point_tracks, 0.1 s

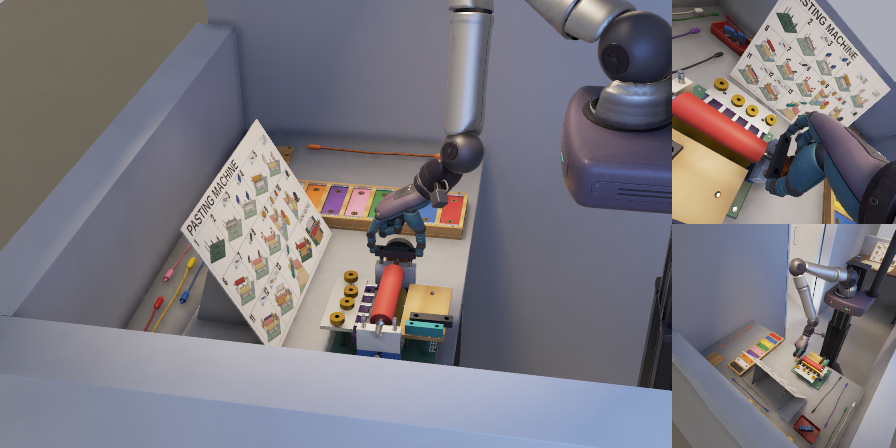R 111 46 1807, 3 84 54, -98 -8 18, 48, tips 14 4 124, 15 89 125, 6 45 63, -10 43 56, -22 41 51. Base. Camera 1156, -3 -84 -54
0: (394.8, 192.8, 1.742)
1: (412.8, 249.5, 1.801)
2: (376.6, 246.4, 1.813)
3: (0.014, 0.004, 0.124)
4: (0.015, 0.089, 0.125)
5: (0.006, 0.045, 0.063)
6: (-0.010, 0.043, 0.056)
7: (-0.022, 0.041, 0.051)
base: (0.000, 0.000, 0.000)

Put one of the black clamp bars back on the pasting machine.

0: (394.7, 194.1, 1.743)
1: (408.5, 250.4, 1.804)
2: (380.3, 248.0, 1.813)
3: (0.015, 0.028, 0.122)
4: (0.017, 0.065, 0.124)
7: (-0.021, 0.041, 0.051)
